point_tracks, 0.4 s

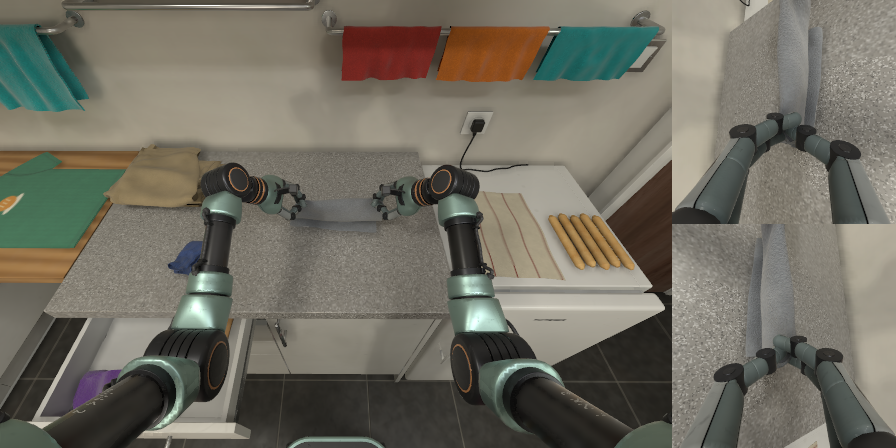R 111 -55 784, -50 8 86, 1 -100 9, 0, tips 0 -5 144, 12 -3 144, -12 9 148. L -94 -59 784, 51 8 86, -1 100 -9, 0, tips 0 9 143, 12 10 141, -12 -4 146. Base. Head 0 50. Camera 837, 0 -64 -77
0: (410.5, 194.5, 0.681)
1: (377.7, 205.7, 0.783)
2: (377.6, 198.1, 0.785)
3: (0.000, -0.005, 0.144)
4: (0.012, -0.003, 0.144)
5: (-0.012, 0.009, 0.148)
10: (266.8, 192.8, 0.681)
11: (299.0, 204.4, 0.783)
12: (299.2, 196.8, 0.785)
13: (0.000, 0.009, 0.143)
14: (0.012, 0.010, 0.141)
15: (-0.012, -0.004, 0.146)
base: (0.000, 0.000, 0.000)
head: (0.000, 0.879)

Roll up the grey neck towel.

0: (410.7, 207.6, 0.676)
1: (377.8, 220.3, 0.777)
2: (377.7, 212.7, 0.781)
3: (0.000, 0.023, 0.126)
4: (0.012, -0.021, 0.132)
5: (-0.012, -0.020, 0.133)
10: (266.4, 205.6, 0.677)
11: (298.8, 218.7, 0.777)
12: (299.0, 211.1, 0.781)
13: (0.000, -0.016, 0.128)
14: (0.012, 0.020, 0.134)
15: (-0.012, 0.020, 0.132)
